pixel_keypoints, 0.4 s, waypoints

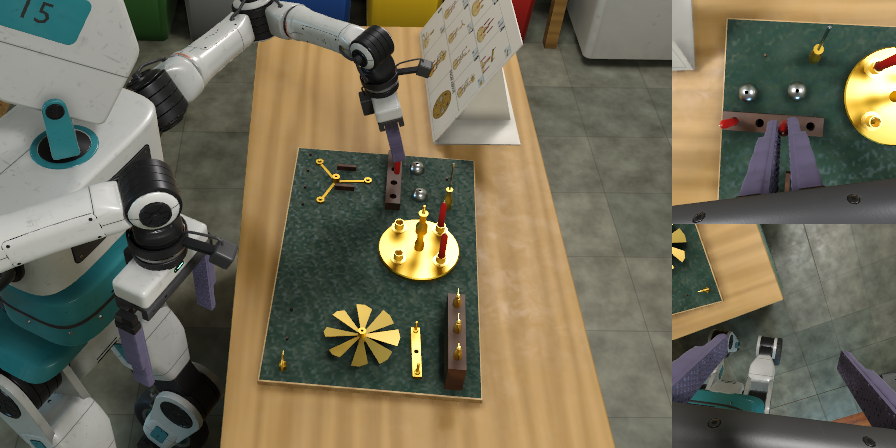R -208 146 1156, -2 69 72, -47 63 -62, 128. L 121 -142 1749, 22 65 73, 12 72 -68, 11. Base. Camera 2137, 2 -69 -72

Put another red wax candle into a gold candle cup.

R329577500 L552375456563453457563438455 B500500500
